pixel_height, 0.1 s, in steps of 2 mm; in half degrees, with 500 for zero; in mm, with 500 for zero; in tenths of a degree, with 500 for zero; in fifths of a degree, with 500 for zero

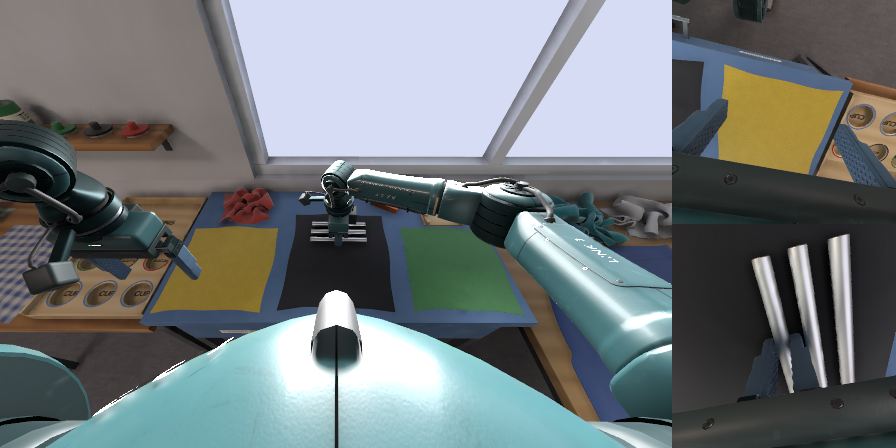R 7 504 388, 0 100 1, 2 -1 100, 14. L -296 331 186, 0 100 0, -100 0 0, 110. Base. Head 0 49. Camera 1320, 0 75 66, 100 0 0

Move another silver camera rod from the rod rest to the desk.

R337237408500500500515 B500500500
